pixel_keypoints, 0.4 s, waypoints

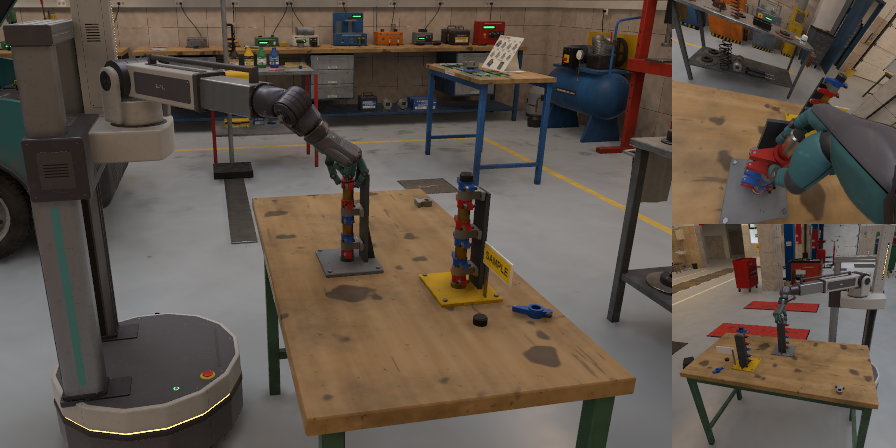R 29 -108 1511, 8 80 59, 97 8 -25, 33, tips 14 23 122, 24 69 123, 6 73 123, -7 29 64, -17 31 56. Base. Camera 637, 0 -94 -34

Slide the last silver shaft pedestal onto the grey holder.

R507360497500424498523426496t501499500i500503500m500500500r499501507l499500510
